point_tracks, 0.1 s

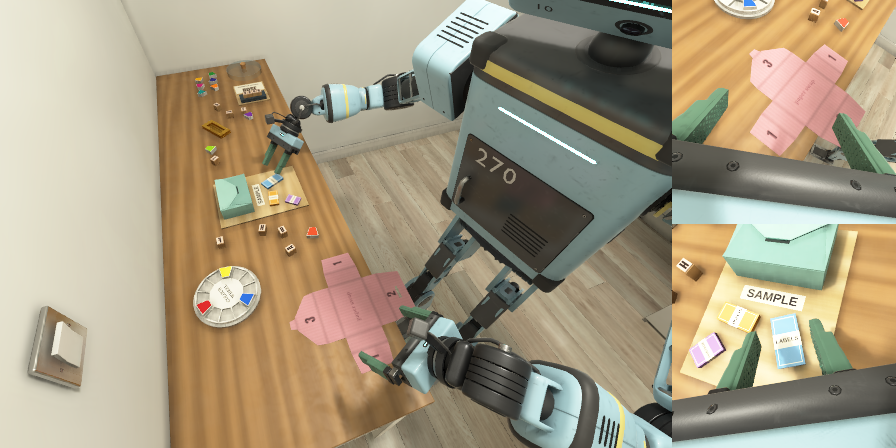R -211 -192 1045, -49 84 24, -72 -54 42, 52. L 95 204 585, -54 1 84, 69 -56 45, 110. Base. Camera 1573, 0 -62 -79
0: (287.5, 131.9, 1.016)
1: (278.2, 170.0, 1.030)
2: (264.4, 159.9, 1.061)
10: (439.4, 355.5, 0.484)
11: (407.0, 309.0, 0.614)
12: (363.4, 359.8, 0.555)
base: (0.000, 0.000, 0.000)

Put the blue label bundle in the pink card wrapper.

0: (286.2, 141.7, 1.032)
1: (277.0, 179.1, 1.045)
2: (263.4, 168.9, 1.076)
10: (439.5, 355.5, 0.484)
11: (407.0, 309.0, 0.614)
12: (363.4, 359.8, 0.555)
